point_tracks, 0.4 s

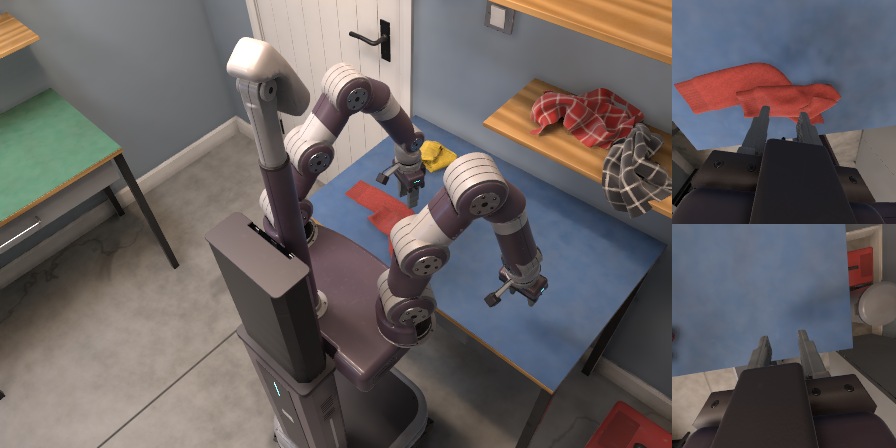R 444 165 1325, 31 44 85, 70 50 -51, 40. L 203 -74 1582, 9 65 76, 41 67 -62, 40. Base. Camera 2066, -9 -64 -76
0: (521.7, 274.7, 1.223)
1: (512.1, 285.8, 1.340)
2: (534.1, 300.2, 1.310)
10: (407.2, 165.9, 1.491)
11: (412.2, 203.7, 1.563)
12: (401.7, 190.0, 1.601)
base: (0.000, 0.000, 0.000)

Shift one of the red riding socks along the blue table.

10: (394.4, 158.3, 1.519)
11: (400.9, 195.2, 1.592)
12: (389.1, 182.7, 1.628)
